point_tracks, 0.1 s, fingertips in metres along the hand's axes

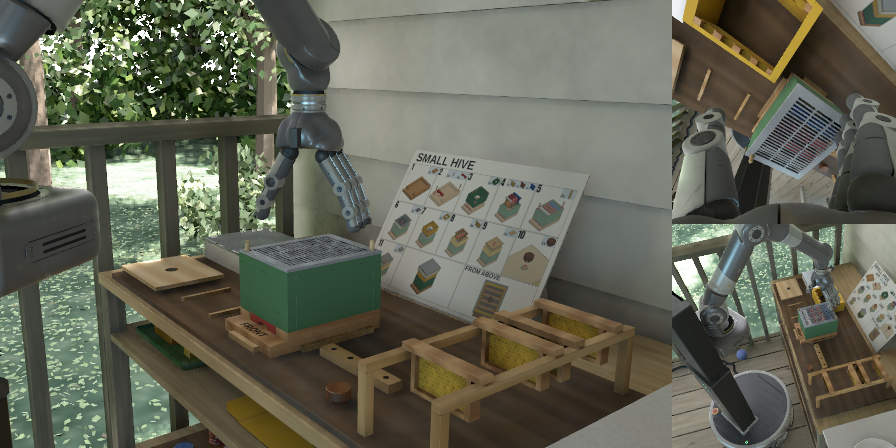R -45 -20 1204, 0 97 23, 93 9 -35, 152, tips 0 -93 176, 30 91 178, 0 90 178, -30 91 178. Base. Camera 445, 0 -97 -23
0: (308.3, 142.4, 1.176)
1: (264.6, 207.5, 1.235)
2: (355.5, 215.3, 1.174)
3 thumb: (0.000, -0.093, 0.176)
4 index: (0.030, 0.091, 0.178)
5 middle: (0.000, 0.090, 0.178)
6 ring: (-0.030, 0.091, 0.178)
base: (0.000, 0.000, 0.000)

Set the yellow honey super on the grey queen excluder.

0: (308.5, 145.2, 1.200)
1: (263.0, 210.5, 1.246)
2: (356.9, 215.0, 1.210)
3 thumb: (0.000, -0.092, 0.176)
4 index: (0.030, 0.090, 0.178)
5 middle: (0.000, 0.090, 0.179)
6 ring: (-0.030, 0.090, 0.178)
